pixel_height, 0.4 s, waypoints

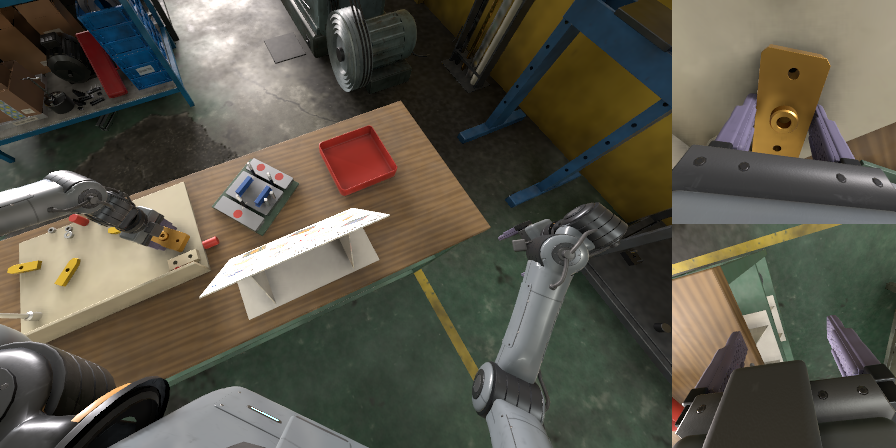R 475 649 168, 0 100 0, 36 0 -93, 94. L -528 746 247, 0 100 0, 28 0 96, 58. Base. Camera 775, 0 93 36, 100 0 0

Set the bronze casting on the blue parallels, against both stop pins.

R516253126 L164233045500500500490 B500500500
